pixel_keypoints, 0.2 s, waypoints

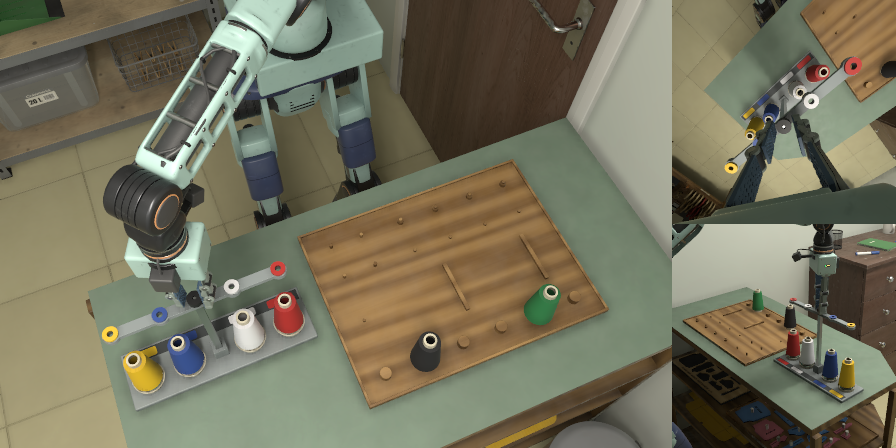R -216 108 1030, 2 48 87, 100 4 -5, 31. Base. Camera 1221, -2 -48 -87

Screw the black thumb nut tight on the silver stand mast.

R339553500341614495373596505 B500500500
